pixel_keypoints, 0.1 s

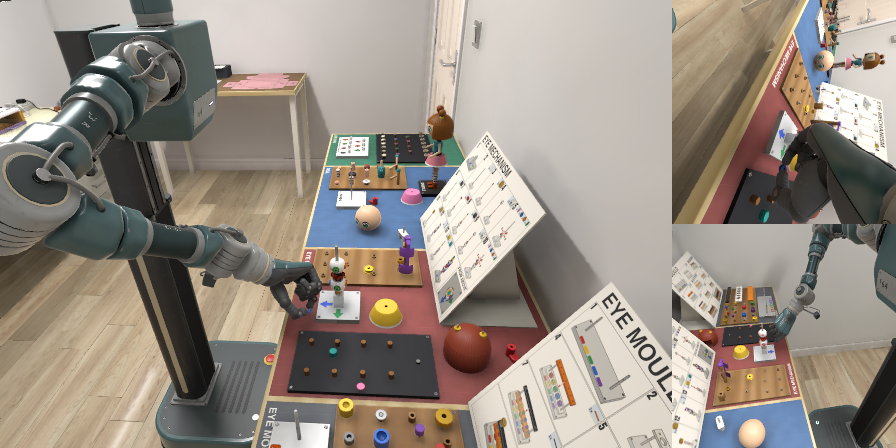R -50 176 828, 55 83 8, 43 -37 83, 2, tips 18 34 106, 18 58 108, 7 44 67, -10 41 60, -22 40 54. Base. Camera 615, -4 -85 -52

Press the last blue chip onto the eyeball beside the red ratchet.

R437552511475623505478617500t500502498i501497498m500500500r500500500l501500501 B500500500
